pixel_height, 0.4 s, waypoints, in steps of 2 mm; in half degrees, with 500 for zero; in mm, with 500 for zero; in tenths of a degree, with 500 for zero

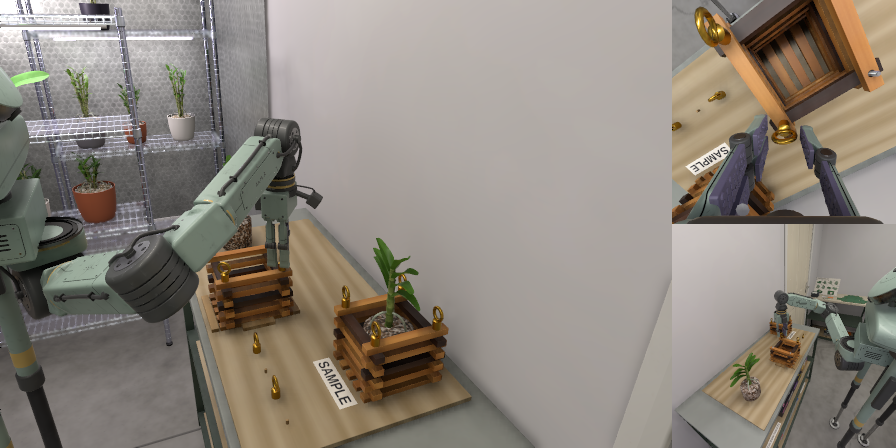R -105 468 889, 0 100 0, 17 0 99, 36. Base. Camera 1454, 1 41 91, 100 -2 0

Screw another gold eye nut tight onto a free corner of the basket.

R281252493500396500500 B500500500
